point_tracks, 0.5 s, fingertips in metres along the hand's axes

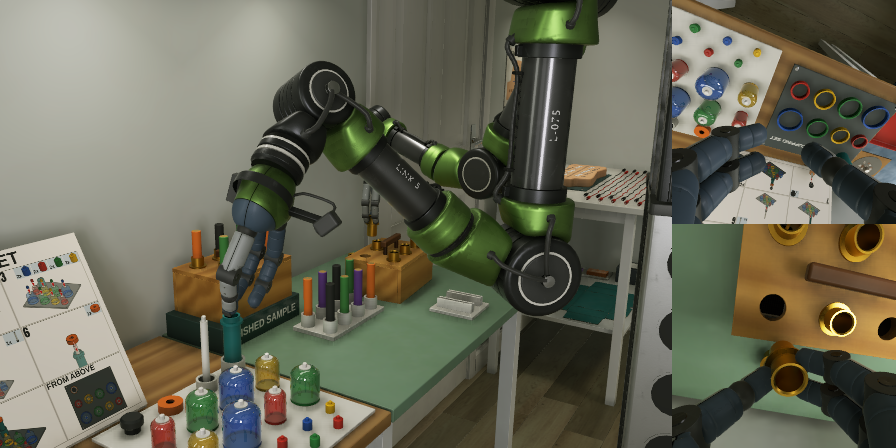R 89 -18 1696, -4 99 15, -21 14 -97, 12, tips 0 -14 143, 12 17 146, -12 14 145. L -108 81 770, -28 92 27, -29 18 -94, 25, tips 0 21 145, 12 -21 146, -12 -20 146. Base. Camera 554, 0 -97 -25
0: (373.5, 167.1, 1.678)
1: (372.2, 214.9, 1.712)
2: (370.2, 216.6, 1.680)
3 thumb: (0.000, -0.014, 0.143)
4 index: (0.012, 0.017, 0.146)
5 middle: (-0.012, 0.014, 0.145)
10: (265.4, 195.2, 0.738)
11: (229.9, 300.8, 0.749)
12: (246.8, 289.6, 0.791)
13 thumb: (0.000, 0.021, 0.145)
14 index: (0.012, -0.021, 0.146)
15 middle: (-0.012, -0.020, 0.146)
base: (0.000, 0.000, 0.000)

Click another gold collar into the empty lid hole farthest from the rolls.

0: (389.7, 171.6, 1.676)
1: (388.1, 219.7, 1.703)
2: (386.8, 220.7, 1.684)
3 thumb: (0.000, 0.020, 0.121)
4 index: (0.012, -0.015, 0.129)
5 middle: (-0.012, -0.014, 0.131)
10: (264.9, 195.4, 0.738)
11: (229.5, 300.9, 0.749)
12: (246.4, 289.7, 0.791)
13 thumb: (0.000, 0.022, 0.145)
